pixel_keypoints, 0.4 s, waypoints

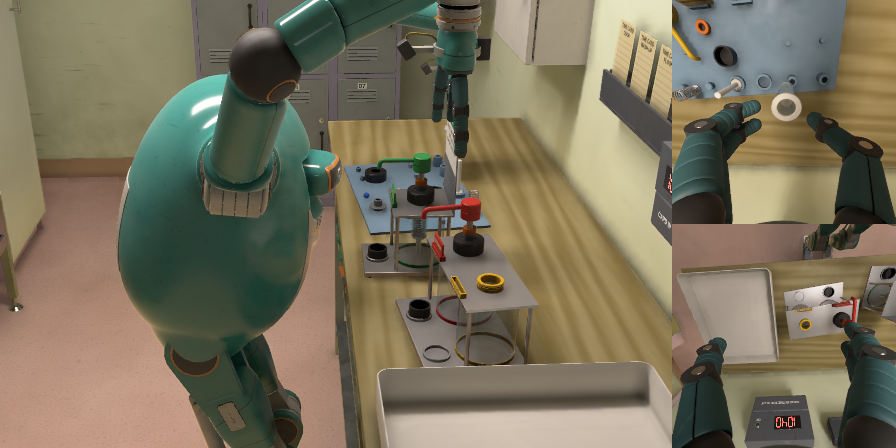R 168 -138 1256, 0 90 43, -4 -43 90, 126, tips 0 -75 146, 12 74 147, -12 74 147. L 291 -275 2167, 1 91 42, -1 -42 91, 50, tips 0 34 146, 12 -33 147, -12 -33 147. Base. Camera 868, 0 -90 -43

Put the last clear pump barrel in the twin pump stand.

R619234500 L617265502613328504617342501t500500500i500500500m500500500
